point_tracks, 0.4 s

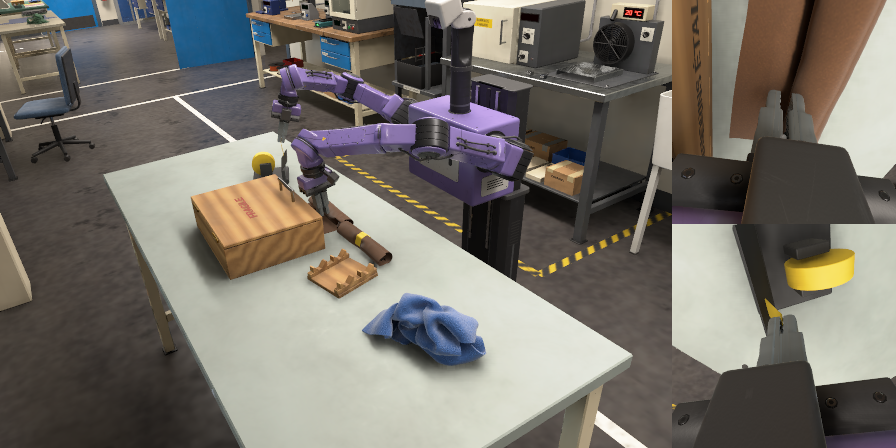R -189 -296 1855, -21 87 45, -97 -14 -17, 1. L -39 -42 1585, 18 83 53, 85 -40 34, 9. Base. Camera 1644, -8 -87 -48
0: (286.2, 103.5, 1.801)
1: (283.5, 137.6, 1.857)
2: (277.3, 136.6, 1.854)
10: (313.4, 173.0, 1.522)
11: (325.8, 206.9, 1.590)
12: (317.5, 210.7, 1.580)
base: (0.000, 0.000, 0.000)

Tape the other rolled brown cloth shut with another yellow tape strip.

0: (283.4, 101.3, 1.796)
1: (280.5, 135.6, 1.853)
2: (274.8, 134.6, 1.849)
10: (313.5, 173.0, 1.522)
11: (326.0, 206.8, 1.590)
12: (317.5, 210.8, 1.580)
